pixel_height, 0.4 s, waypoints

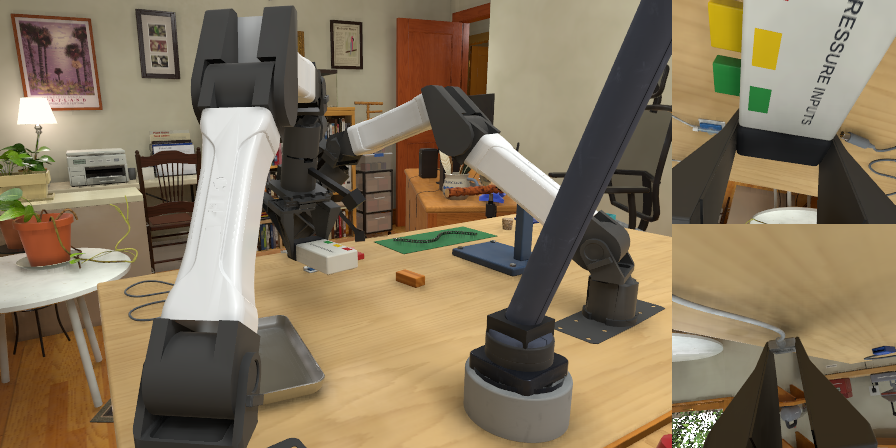R -97 276 982, -69 72 -4, 8 3 -100, 17. L -52 209 747, -12 97 20, -84 1 -55, 58. Camera 297, -1 22 97, 100 2 0

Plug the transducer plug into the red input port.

R308228074506481499490 L302246087500492501490
